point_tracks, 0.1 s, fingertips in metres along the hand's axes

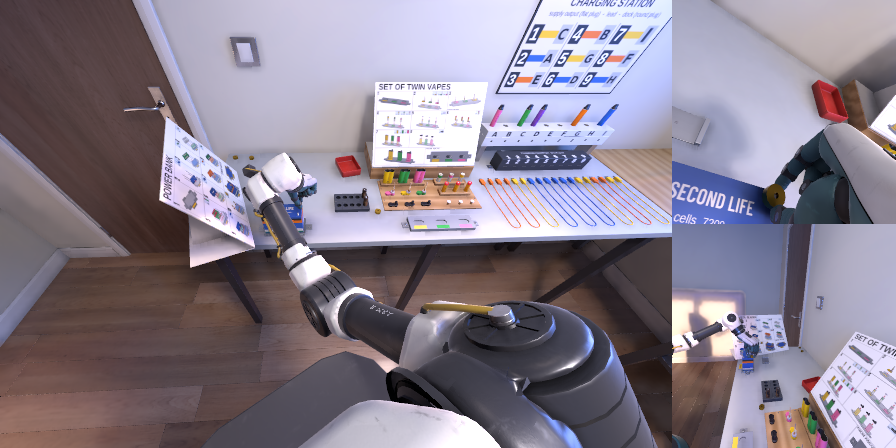R -117 -70 782, -1 66 75, 22 -74 64, 4, tips 9 33 124, 16 60 125, 7 45 69, -10 41 62, -21 40 57. Base. Head -32 47. Camera 646, 2 -66 -75
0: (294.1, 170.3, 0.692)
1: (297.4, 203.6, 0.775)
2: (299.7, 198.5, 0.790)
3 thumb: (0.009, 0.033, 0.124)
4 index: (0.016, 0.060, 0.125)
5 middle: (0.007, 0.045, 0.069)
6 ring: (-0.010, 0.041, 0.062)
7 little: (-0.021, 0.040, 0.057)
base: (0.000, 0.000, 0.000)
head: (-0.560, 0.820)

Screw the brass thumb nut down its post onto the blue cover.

0: (293.5, 170.2, 0.691)
1: (296.4, 204.2, 0.772)
2: (299.4, 197.7, 0.792)
3 thumb: (0.016, 0.027, 0.124)
4 index: (0.015, 0.066, 0.125)
5 middle: (0.007, 0.045, 0.068)
6 ring: (-0.010, 0.041, 0.063)
7 little: (-0.021, 0.041, 0.057)
base: (0.000, 0.000, 0.001)
head: (-0.559, 0.821)
